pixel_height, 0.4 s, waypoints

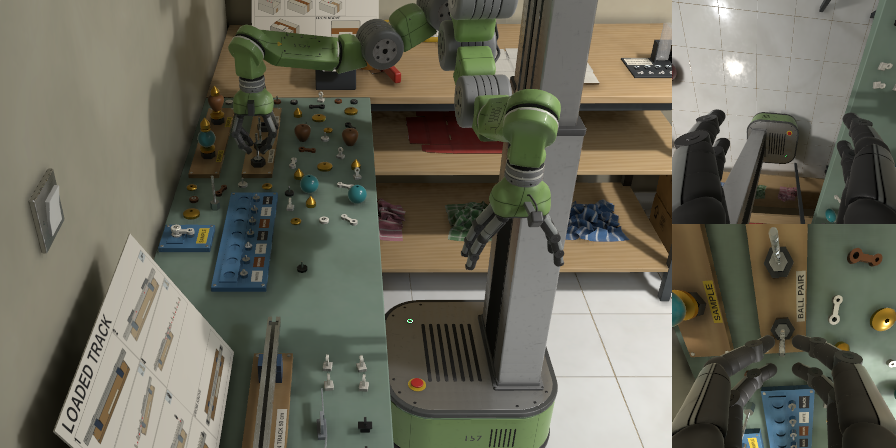R -198 940 1751, 0 100 0, 100 0 -3, 18, tips 19 -17 147, 18 17 146, -18 17 146, -18 -17 146. L 291 807 1111, 0 100 0, -100 0 -6, 126, tips 18 74 147, 18 -74 147, -18 -74 147, -18 74 147. Base. Camera 1016, 0 56 83, 100 1 0

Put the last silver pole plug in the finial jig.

R250130123500525499501t500500500i500501500m500500500r500500500 L512254210500502501500 B500500500
